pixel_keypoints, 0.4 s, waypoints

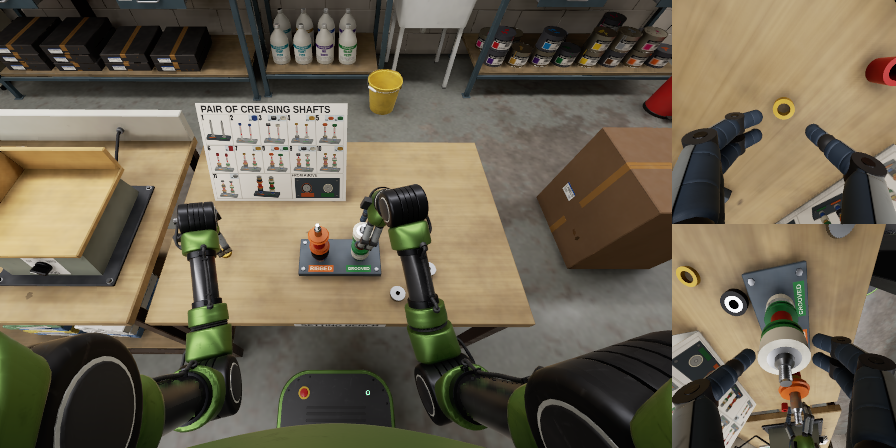R 73 19 792, -28 50 82, -9 83 -54, 62, tips 0 -40 145, 12 39 146, -12 39 146. L -347 54 886, 1 52 86, -57 -70 43, 47, tips 0 33 145, 12 -32 147, -12 -31 147. Base. Head 0 58. Camera 857, 0 -52 -85

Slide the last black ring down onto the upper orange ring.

R544472500527488503525531497t500500500i500501500m500501500 L368495504378512505388540501t500501500i500500500m500500500 B500500500
